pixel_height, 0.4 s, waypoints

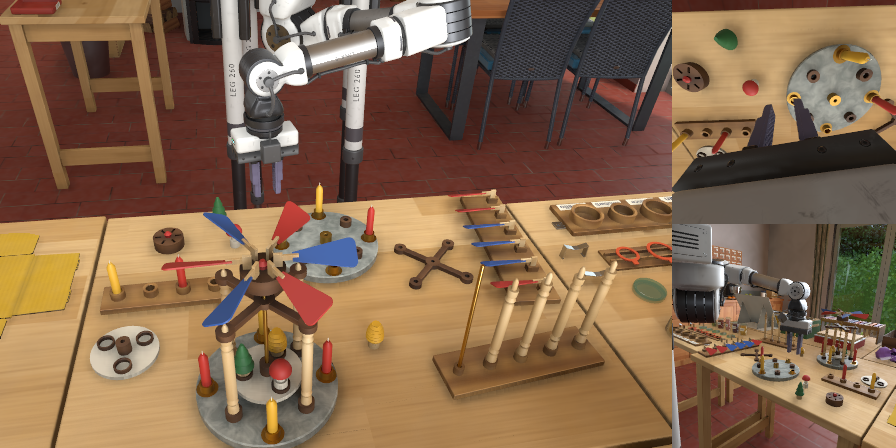R -104 570 878, 1 100 0, 92 -1 38, 28. Base. Camera 703, 3 59 80, 100 -5 0

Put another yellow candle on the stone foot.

R183216130500500500500 B500500500
